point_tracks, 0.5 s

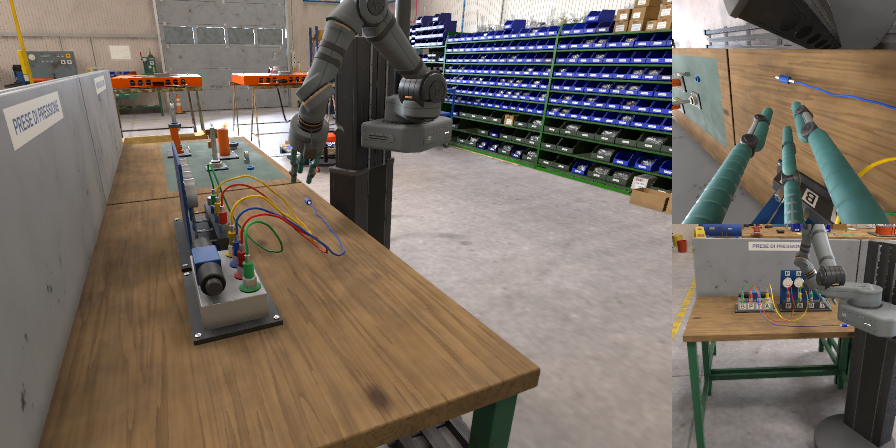R -101 -141 1225, -18 57 81, 91 41 -9, 36. Base. Camera 432, -1 -93 -36
0: (305.3, 145.2, 1.128)
1: (291.6, 170.7, 1.228)
2: (308.8, 178.5, 1.223)
base: (0.000, 0.000, 0.000)

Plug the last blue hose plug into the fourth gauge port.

0: (324.7, 176.0, 1.153)
1: (307.0, 188.2, 1.260)
2: (324.0, 195.4, 1.267)
